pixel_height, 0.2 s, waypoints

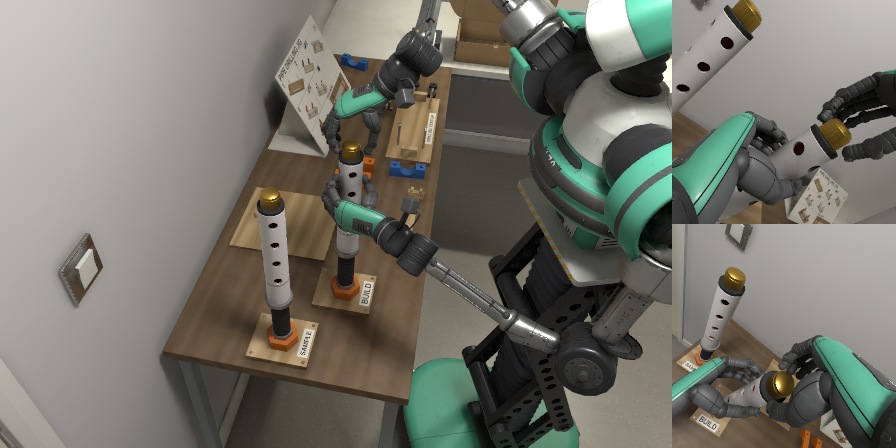R 40 662 882, -1 100 0, -99 -1 11, 45, tips 15 16 124, 21 76 126, 4 77 125, -12 77 122, -28 80 110. L 35 745 880, -10 -2 100, 100 0 10, 42, tips 15 -15 125, 21 -71 125, 3 -72 125, -13 -72 122, -28 -69 109. Base. Camera 1114, 1 70 71, 100 -1 0

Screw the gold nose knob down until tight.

R351146452501443500501t500500500i500500500m500500500r500500500l500500500 L347180369500500499485t502466491i499517495m501508498r500505499l501503499 B500500500
